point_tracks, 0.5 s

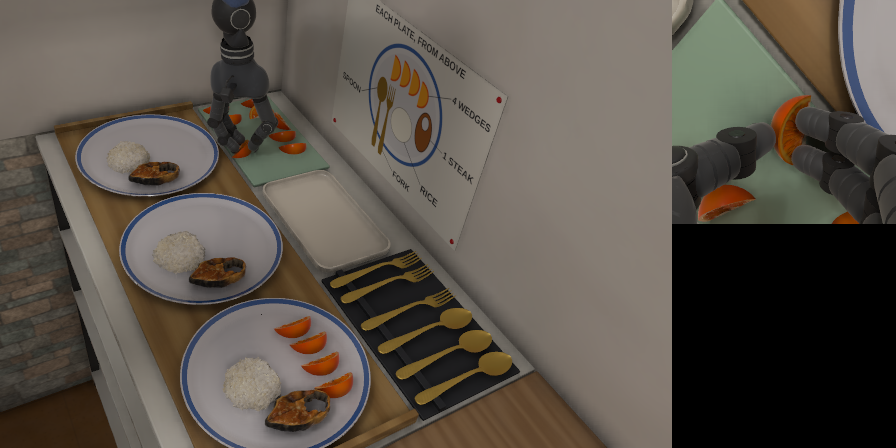R -182 -167 1273, -2 76 65, -97 -18 18, 13, tips 0 -18 176, 15 18 178, -15 17 178. Base. Camera 771, 12 -74 -66
0: (239.4, 85.3, 1.196)
1: (251.8, 140.7, 1.270)
2: (236.4, 138.2, 1.276)
3: (0.000, -0.018, 0.176)
4: (0.015, 0.018, 0.178)
5: (-0.015, 0.017, 0.178)
base: (0.000, 0.000, 0.000)

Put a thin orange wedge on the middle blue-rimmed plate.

0: (243.6, 101.4, 1.158)
1: (255.4, 152.1, 1.246)
2: (241.1, 155.6, 1.237)
3: (0.000, -0.016, 0.176)
4: (0.015, 0.017, 0.177)
5: (-0.015, 0.016, 0.177)
